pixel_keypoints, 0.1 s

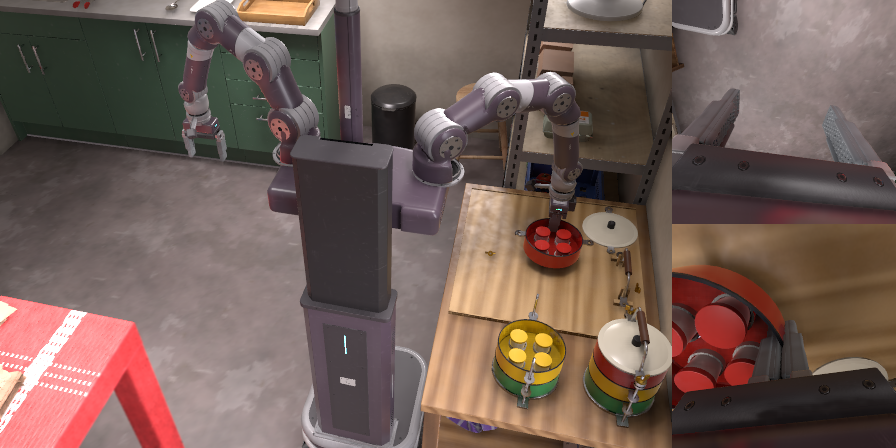R 654 6 1937, 6 74 67, 27 -66 70, 6. L -393 -215 1965, 5 75 66, -96 -15 24, 94. Base. Camera 1396, -5 -74 -67

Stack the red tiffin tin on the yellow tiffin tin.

R725433480717484482718478479 L364344500355391500389397500 B500500500
